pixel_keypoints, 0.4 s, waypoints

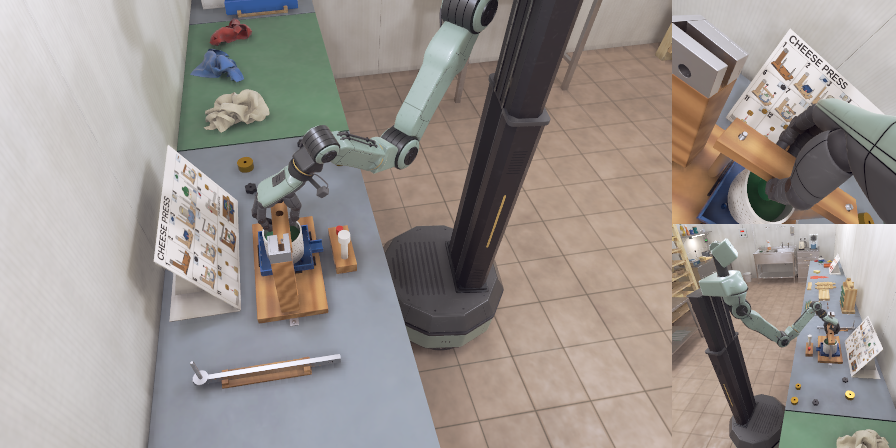R -148 -6 1239, 2 64 77, -99 13 -8, 38, tips 20 27 149, 31 83 150, 8 84 150, -14 52 67. Base. Camera 1969, -3 -66 -75

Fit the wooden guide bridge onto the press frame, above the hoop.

R438452506452497505436500506t504527493i498486497m499488496r500500500
